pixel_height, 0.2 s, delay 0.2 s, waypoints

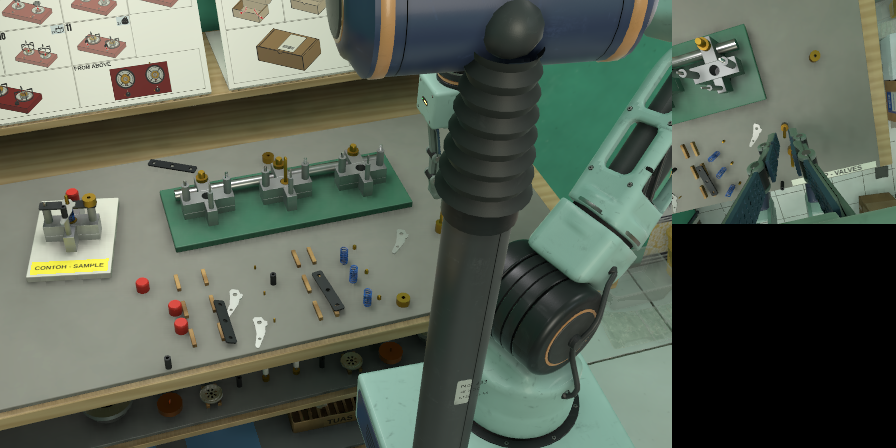R 184 875 1083, -1 100 -1, 95 1 31, 18. Camera 979, 2 66 75, 100 -2 0

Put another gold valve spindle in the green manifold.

R444181104501500500501
